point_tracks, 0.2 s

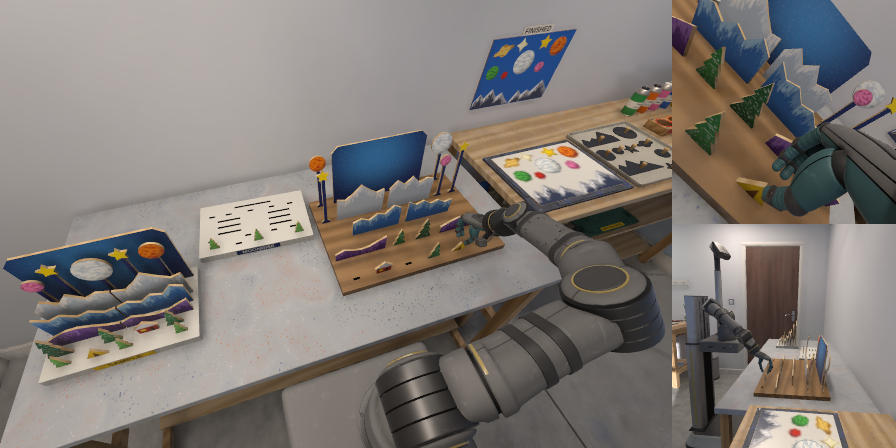R 364 39 875, 0 65 76, -31 -72 62, 17, tips 12 24 104, 18 54 105, 4 54 106. Base. Head -18 49. Camera 760, 0 -66 -75
0: (477.5, 207.7, 0.783)
1: (466.2, 241.4, 0.863)
2: (458.8, 231.7, 0.886)
3: (0.012, 0.024, 0.104)
4: (0.018, 0.054, 0.105)
5: (0.004, 0.054, 0.106)
base: (0.000, 0.000, 0.000)
head: (-0.314, 0.855)

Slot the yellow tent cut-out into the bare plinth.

0: (474.5, 212.6, 0.797)
1: (463.7, 245.5, 0.877)
2: (456.4, 235.7, 0.900)
5: (0.004, 0.053, 0.106)
